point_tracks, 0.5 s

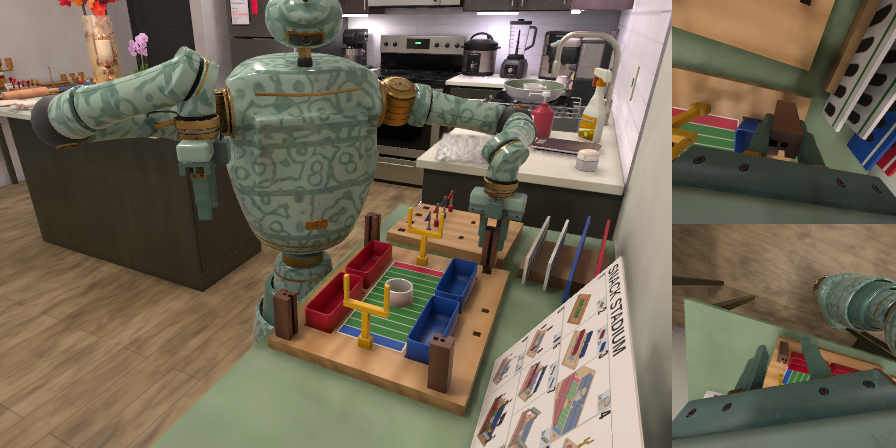R -217 -30 782, 1 91 41, -6 -41 91, 46. L 350 43 1038, 0 91 41, 89 19 -42, 31. Base. Camera 566, 0 -91 -41
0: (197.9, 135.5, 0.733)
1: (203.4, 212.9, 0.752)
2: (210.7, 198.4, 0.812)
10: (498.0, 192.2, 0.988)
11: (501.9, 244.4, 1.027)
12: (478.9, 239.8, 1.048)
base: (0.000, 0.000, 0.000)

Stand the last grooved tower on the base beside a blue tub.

0: (197.8, 135.6, 0.733)
1: (203.4, 213.0, 0.752)
2: (210.6, 198.6, 0.812)
10: (496.6, 199.2, 0.996)
11: (493.9, 249.7, 1.040)
12: (484.2, 247.7, 1.049)
